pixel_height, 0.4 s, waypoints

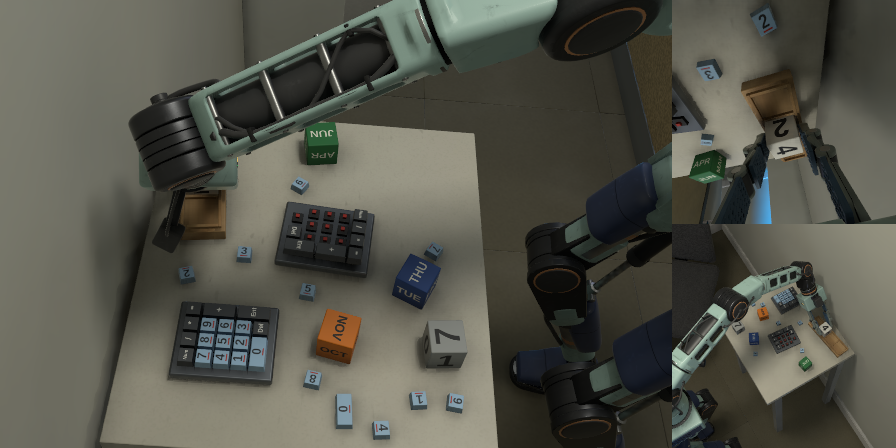R -116 745 603, -5 82 56, -100 -1 -7, 43. Camera 800, 5 81 58, 100 -6 0

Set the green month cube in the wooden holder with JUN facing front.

R199170056500500500521
